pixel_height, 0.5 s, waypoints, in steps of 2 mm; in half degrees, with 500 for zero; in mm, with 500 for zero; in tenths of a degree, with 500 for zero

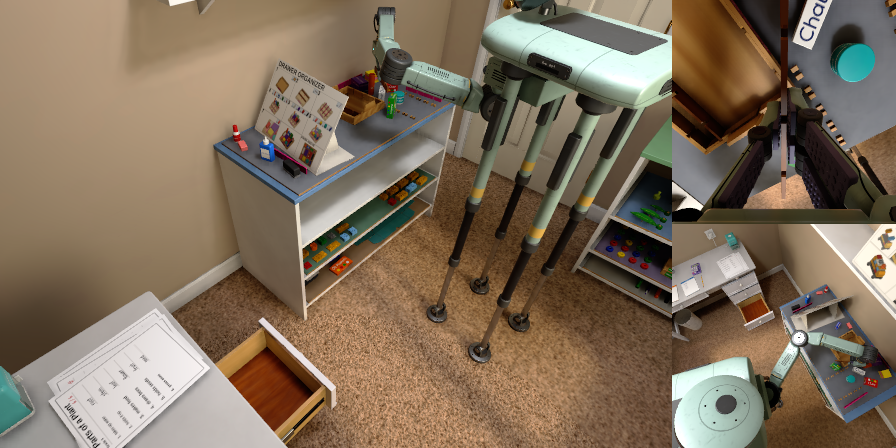R 202 791 1762, 1 100 1, 98 -1 19, 4. Base. Camera 1695, 0 69 72, 100 -1 0

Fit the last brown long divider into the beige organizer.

R354084430501427502496 B500500500
